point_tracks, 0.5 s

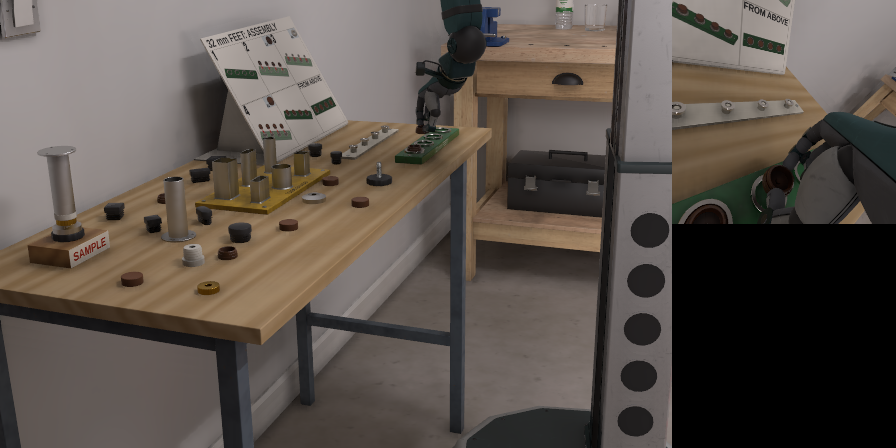R 190 -201 2028, -17 95 27, -20 -31 93, 15, tips 17 25 107, 17 65 108, 6 45 63. Base. Camera 504, -4 -95 -32
0: (433.4, 76.1, 1.995)
1: (424.6, 132.3, 2.011)
2: (420.1, 128.9, 2.044)
3: (0.017, 0.025, 0.107)
4: (0.017, 0.065, 0.108)
5: (0.006, 0.045, 0.063)
base: (0.000, 0.000, 0.000)

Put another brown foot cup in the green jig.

0: (434.5, 81.5, 1.999)
1: (424.8, 136.7, 2.023)
2: (422.2, 134.7, 2.042)
3: (0.017, 0.029, 0.105)
4: (0.018, 0.058, 0.105)
